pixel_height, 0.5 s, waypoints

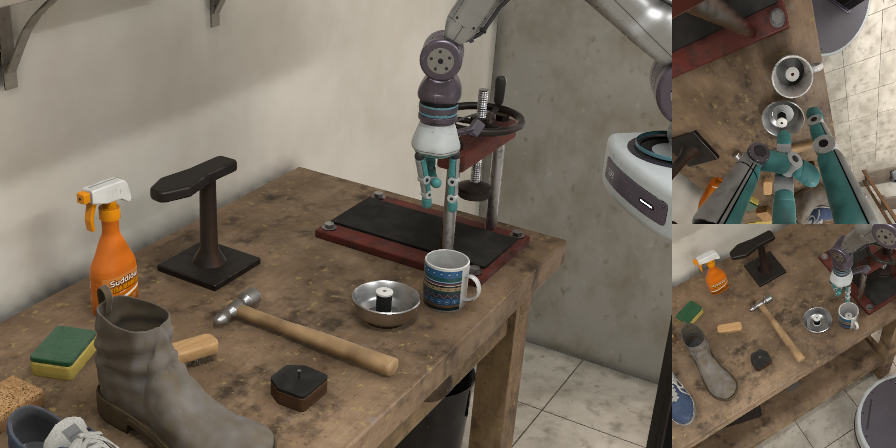R 172 649 1509, 0 100 0, 14 0 -99, 31, tips 0 24 85, 29 17 133, -7 4 130. Camera 846, 1 42 91, 100 -3 0

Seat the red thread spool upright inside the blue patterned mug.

R423189211500500500497t500499500i500500500m502499500
